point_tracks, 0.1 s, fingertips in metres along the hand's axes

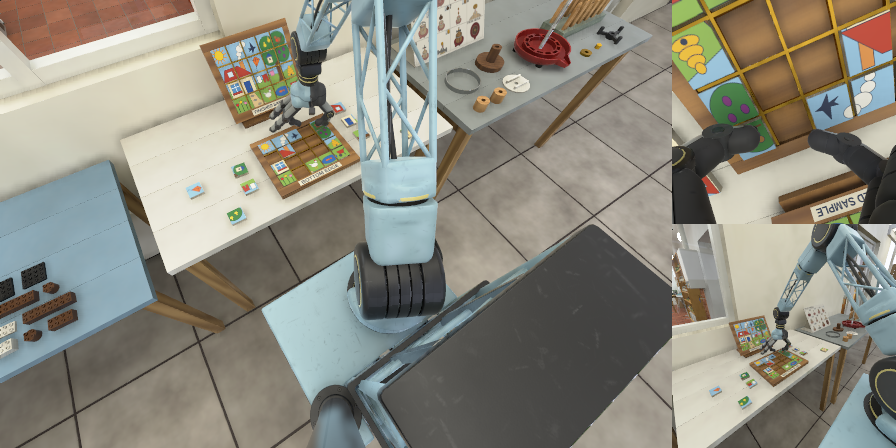R -100 -357 1031, -9 46 88, -99 6 -13, 47, tips 0 -36 157, 30 124 158, 0 34 160, -30 124 157. Camera 804, 0 -46 -89
0: (307.3, 95.0, 0.925)
1: (316.5, 123.5, 1.035)
2: (297.8, 123.8, 1.027)
3 thumb: (0.000, -0.036, 0.157)
4 index: (0.030, 0.124, 0.158)
5 middle: (0.000, 0.034, 0.160)
6 ring: (-0.030, 0.124, 0.157)

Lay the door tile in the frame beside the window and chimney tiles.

0: (323.9, 90.3, 0.936)
1: (331.6, 121.2, 1.040)
2: (314.1, 116.1, 1.046)
4 index: (0.030, 0.125, 0.157)
6 ring: (-0.030, 0.123, 0.158)
